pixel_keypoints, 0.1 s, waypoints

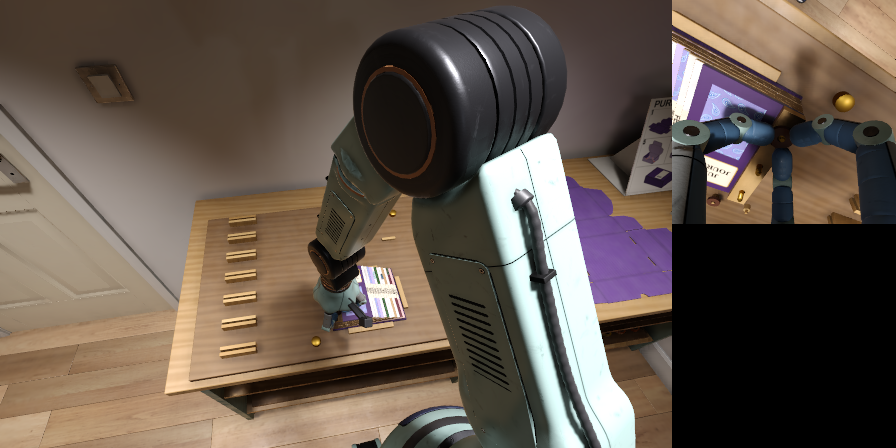R 1 201 723, 0 62 78, -99 12 -9, 16, tips 0 -18 132, 13 7 132, -14 6 132. Base. Head -9 52. Camera 765, 0 -62 -78

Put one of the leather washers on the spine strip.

R499592499504628498495630500t500503498i497499498m504497497 B500500500 E498500
